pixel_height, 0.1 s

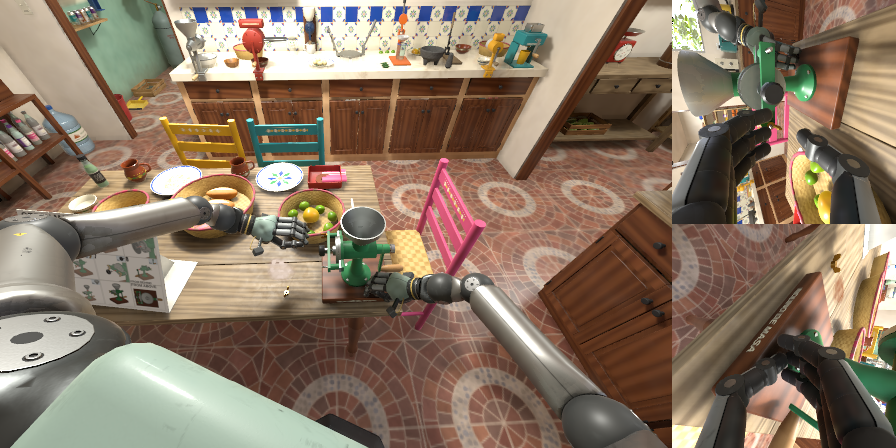R 113 738 404, -67 66 35, -58 -75 32, 0, tips 0 -5 142, 23 2 146, 0 8 148, -23 2 146. L -106 611 501, 91 42 0, -42 91 3, 28, tips 0 24 145, 23 -22 147, 0 -22 146, -23 -22 147. Base. Camera 784, 0 73 68, 100 0 0

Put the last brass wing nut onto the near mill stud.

R370289039500500502500t500497501i500500500m500496499r500500500 L296249150501503532499t500499500i500501500m500500500r500501500 B500500500
